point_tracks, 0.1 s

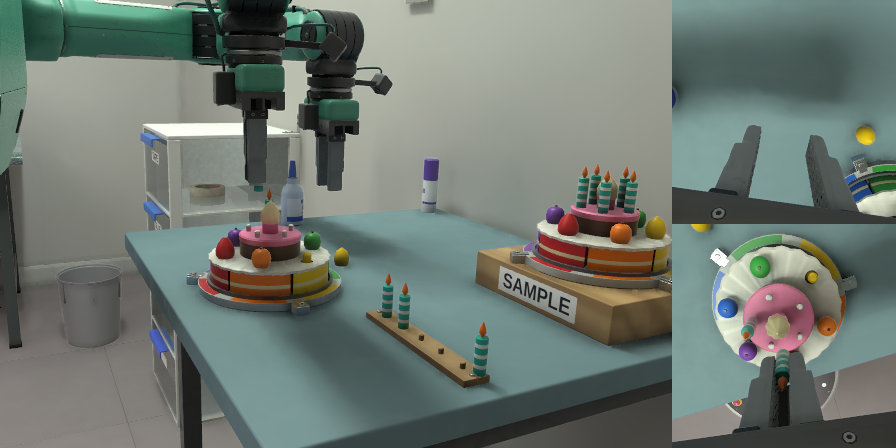R -94 -61 744, -2 97 23, 29 22 -93, 9. L -11 -66 960, -2 97 23, 36 23 -90, 37. Camera 260, 3 -97 -23
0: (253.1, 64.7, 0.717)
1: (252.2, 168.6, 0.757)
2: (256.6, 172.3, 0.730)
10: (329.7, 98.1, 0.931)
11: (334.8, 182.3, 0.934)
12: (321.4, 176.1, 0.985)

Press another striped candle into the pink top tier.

0: (243.1, 81.6, 0.731)
1: (243.6, 183.0, 0.769)
2: (244.6, 186.0, 0.750)
10: (329.6, 98.3, 0.931)
11: (334.7, 182.4, 0.934)
12: (321.3, 176.2, 0.985)
